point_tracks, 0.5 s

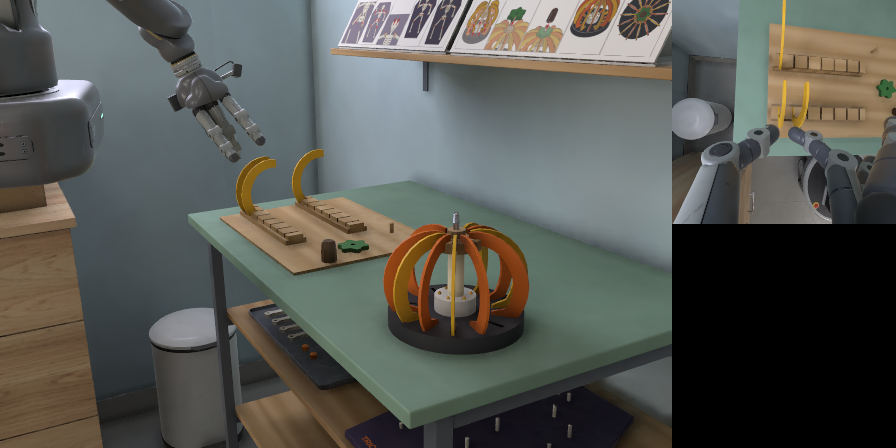R -218 -154 1452, 41 85 32, 42 14 -90, 11, tips 0 -18 176, 30 125 157, 0 16 178, -30 120 161. Base. Camera 414, -3 -96 -29
0: (202.4, 96.4, 1.413)
1: (227.7, 148.6, 1.466)
2: (232.0, 149.3, 1.438)
3: (0.000, -0.018, 0.176)
4: (0.030, 0.125, 0.157)
5: (0.000, 0.016, 0.178)
6: (-0.030, 0.120, 0.161)
base: (0.000, 0.000, 0.000)

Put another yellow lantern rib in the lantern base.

0: (206.4, 104.9, 1.423)
1: (231.4, 156.4, 1.476)
2: (235.5, 157.4, 1.448)
6: (-0.030, 0.124, 0.157)
